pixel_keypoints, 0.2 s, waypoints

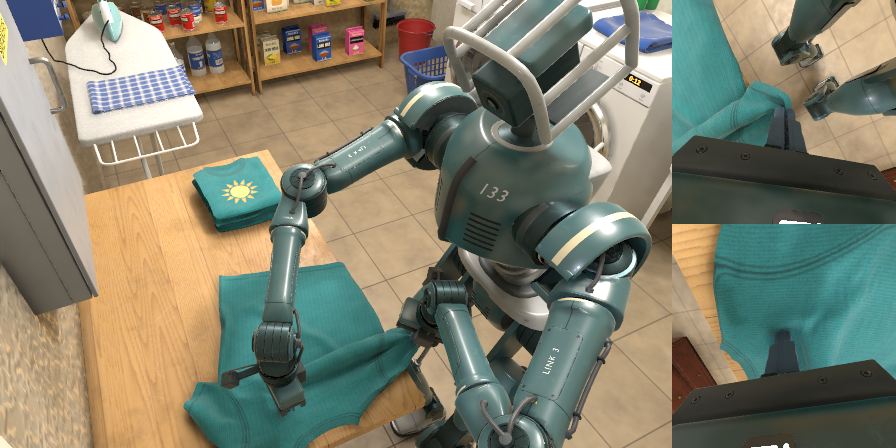R -99 346 974, 0 74 67, -48 -59 65, 0. L 167 235 1056, -10 52 85, 93 35 -10, 2. Base. Camera 928, 0 -74 -68

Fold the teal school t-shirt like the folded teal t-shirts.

R443719503450777503446765503 L599644498587676500579671499 B500500500
